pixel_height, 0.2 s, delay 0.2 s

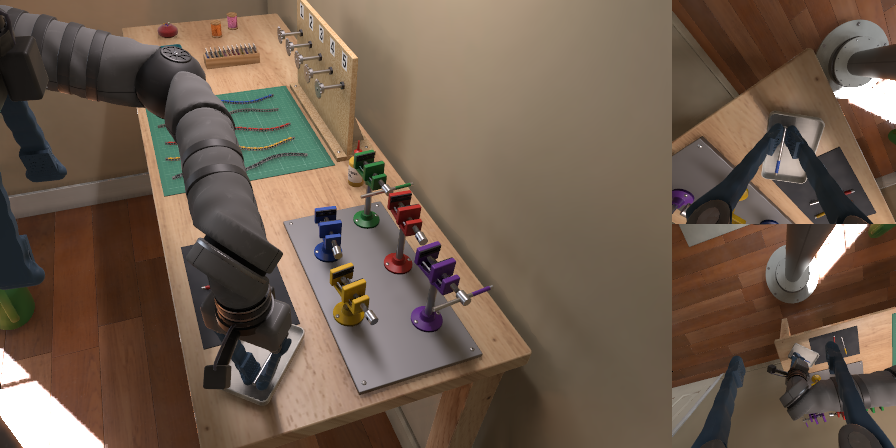R -250 313 354, 0 100 0, -24 0 97, 124. L -83 652 423, 3 100 8, -93 0 37, 4. Camera 677, 3 66 75, 100 -4 0

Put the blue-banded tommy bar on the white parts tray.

L258375020500500500515
